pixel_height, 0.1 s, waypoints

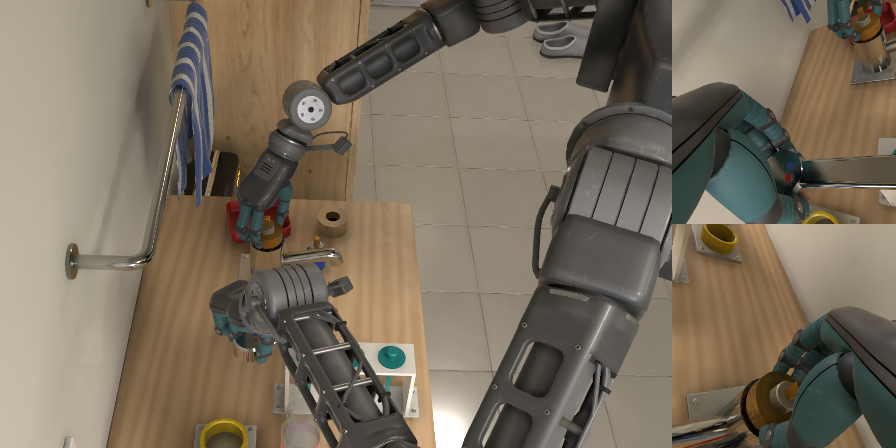R -59 1042 1093, 0 100 1, -65 0 -76, 42, tips 14 18 124, 25 76 125, 5 75 126, -10 43 56. L -66 948 774, 0 100 0, 62 0 -78, 36, tips 16 -20 124, 24 -71 126, 7 -71 126, -10 -43 56. Base. Camera 1155, 4 68 73, 100 -5 0

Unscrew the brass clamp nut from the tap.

R268228111500480499485t501524494i498484497m500484495r500499500 L248341207500499500485t504466489i497520494m499517494r500501500 B500500500
